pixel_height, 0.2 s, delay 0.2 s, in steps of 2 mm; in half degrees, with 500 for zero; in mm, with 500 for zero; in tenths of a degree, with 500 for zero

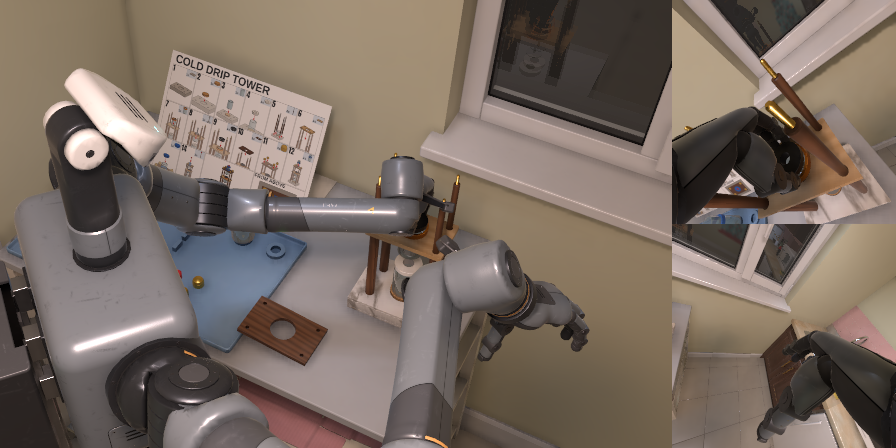R 285 977 733, 0 100 0, 92 0 40, 96, tips 17 -13 122, 29 106 123, 6 107 125, -18 107 121. L 197 1275 1242, -1 100 0, -32 0 -95, 43, tips 16 -16 124, 26 -76 124, 6 -75 125, -14 -43 56. Base. Camera 2315, 2 72 69, 100 -3 0

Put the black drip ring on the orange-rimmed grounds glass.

R524338669 L414218520500500500486t503473494i499514497m500514496r500500500 B500500500
